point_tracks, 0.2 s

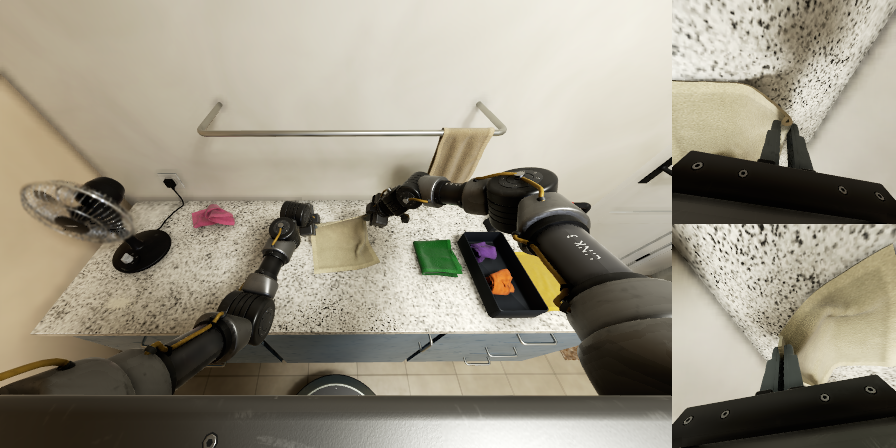R 122 -26 871, -32 22 92, -14 95 -27, 3. L -87 2 885, 18 16 97, -11 -98 18, 11. Base. Head 0 50. Camera 1042, 0 -64 -77
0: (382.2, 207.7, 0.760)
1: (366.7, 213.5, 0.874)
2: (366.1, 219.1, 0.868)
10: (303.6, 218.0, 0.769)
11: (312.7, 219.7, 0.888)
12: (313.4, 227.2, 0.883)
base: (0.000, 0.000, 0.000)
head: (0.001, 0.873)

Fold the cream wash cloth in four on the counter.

0: (381.8, 208.3, 0.765)
1: (366.5, 214.1, 0.879)
2: (366.0, 219.0, 0.874)
10: (303.5, 218.3, 0.774)
11: (312.7, 220.4, 0.893)
12: (313.3, 227.0, 0.888)
head: (0.003, 0.873)
